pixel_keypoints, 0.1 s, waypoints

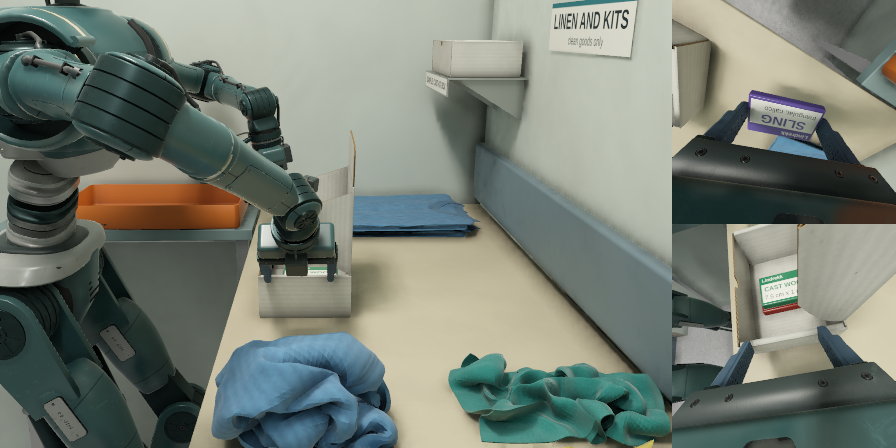R -59 80 1044, -1 52 85, 100 -2 2, 90. L -123 -53 1405, 18 93 33, -29 -27 92, 93. Base. Camera 455, 0 -96 -28

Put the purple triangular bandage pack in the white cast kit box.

R459525504426582502497582503 L426389437440465436437486432 B500500500
